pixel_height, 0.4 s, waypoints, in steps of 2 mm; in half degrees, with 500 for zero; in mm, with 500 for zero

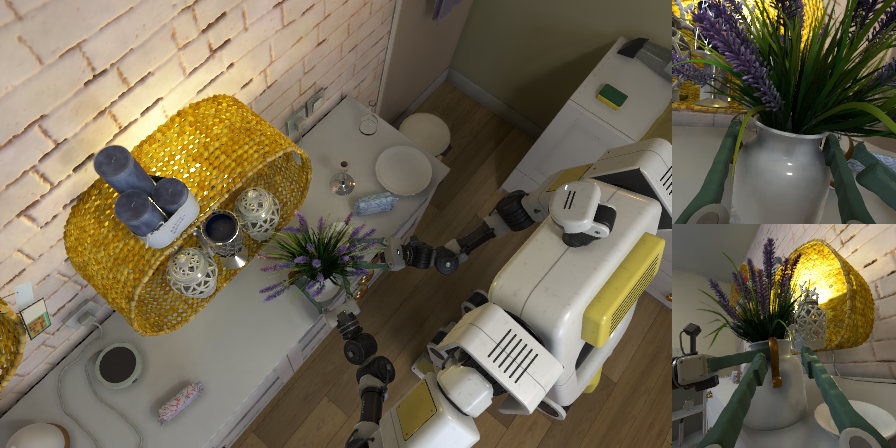R 119 1372 483, -89 -44 -13, -13 -3 99, 53. L 4 1350 415, -49 -10 87, 87 0 49, 124. Camera 2285, 4 92 39, 100 -4 0

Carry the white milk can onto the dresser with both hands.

R362251452499500500551 L329291464498500499500
